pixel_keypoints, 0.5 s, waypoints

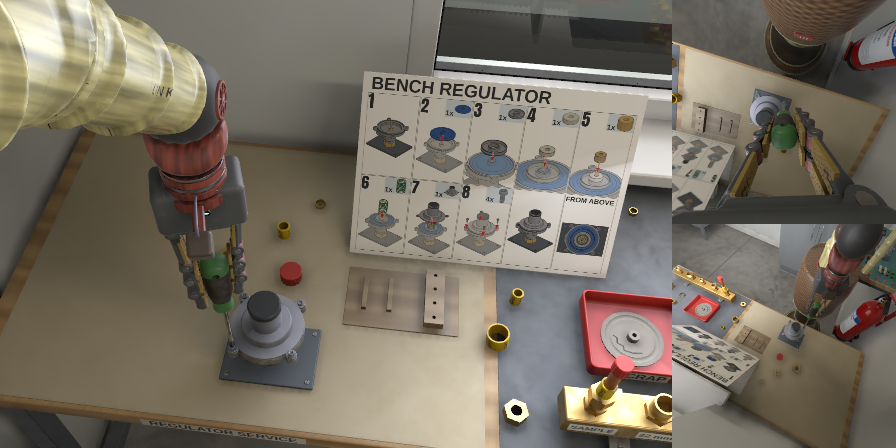R -140 68 822, 0 65 76, -98 16 -14, 30. Camera 950, 1 -61 -79

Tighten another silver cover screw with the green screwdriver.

R361494499386565514377608492
